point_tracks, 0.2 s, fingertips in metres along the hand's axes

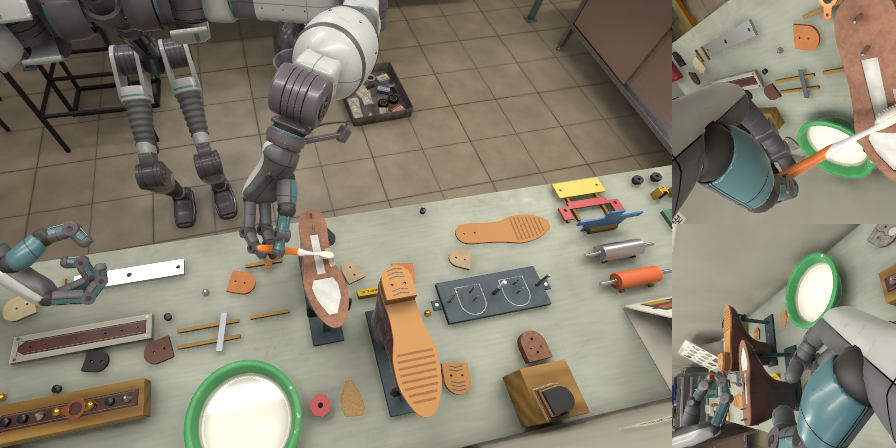R -391 46 666, 86 -41 29, 38 91 17, 16, tips 24 33 133, 26 84 136, 9 54 93. L -106 39 683, 9 98 -20, 74 -20 -65, 4, tips 21 -46 154, 30 -70 154, 6 -70 155. Base. Camera 909, 3 -51 -86
0: (19.4, 284.0, 0.631)
1: (93.5, 241.2, 0.663)
2: (103.8, 260.8, 0.669)
3 thumb: (0.024, 0.033, 0.133)
4 index: (0.026, 0.084, 0.136)
5 middle: (0.009, 0.054, 0.093)
10: (268.3, 178.5, 0.708)
11: (277.0, 244.8, 0.676)
12: (268.2, 247.1, 0.691)
13 thumb: (0.021, -0.046, 0.154)
14 index: (0.030, -0.070, 0.154)
15 middle: (0.006, -0.070, 0.155)
base: (0.000, 0.000, 0.000)

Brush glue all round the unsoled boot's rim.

0: (19.5, 284.0, 0.631)
1: (93.6, 241.1, 0.663)
2: (103.9, 260.8, 0.669)
3 thumb: (0.024, 0.032, 0.133)
10: (270.4, 171.7, 0.712)
11: (277.8, 237.3, 0.681)
12: (270.0, 239.4, 0.693)
13 thumb: (0.023, -0.069, 0.145)
14 index: (0.030, -0.056, 0.148)
15 middle: (0.006, -0.061, 0.150)
